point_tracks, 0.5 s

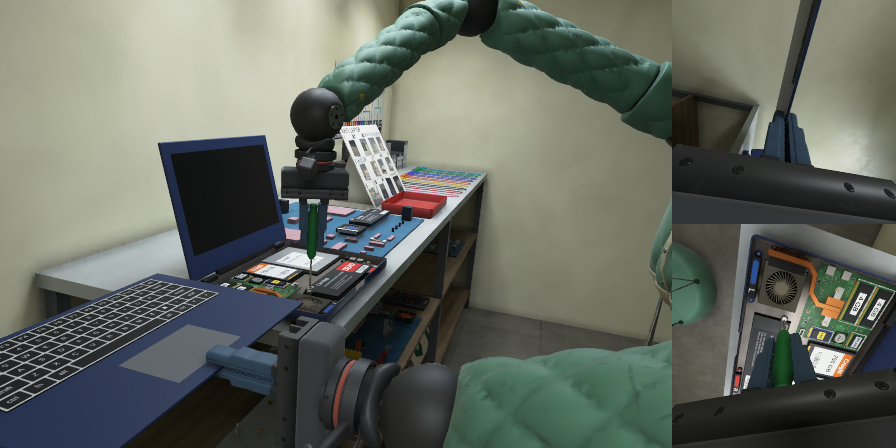R -41 25 877, -5 97 23, -99 -2 -13, 17. L -113 135 501, -93 -13 35, 5 -97 -23, 3. Base. Camera 343, 6 -97 -23
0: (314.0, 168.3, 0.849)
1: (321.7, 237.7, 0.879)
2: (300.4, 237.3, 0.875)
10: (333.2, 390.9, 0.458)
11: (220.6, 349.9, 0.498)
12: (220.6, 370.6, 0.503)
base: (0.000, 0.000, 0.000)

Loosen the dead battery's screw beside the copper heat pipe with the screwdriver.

0: (313.4, 169.1, 0.850)
1: (316.0, 238.9, 0.876)
2: (305.0, 237.6, 0.881)
10: (332.9, 391.3, 0.459)
11: (220.5, 350.3, 0.499)
12: (220.3, 368.7, 0.503)
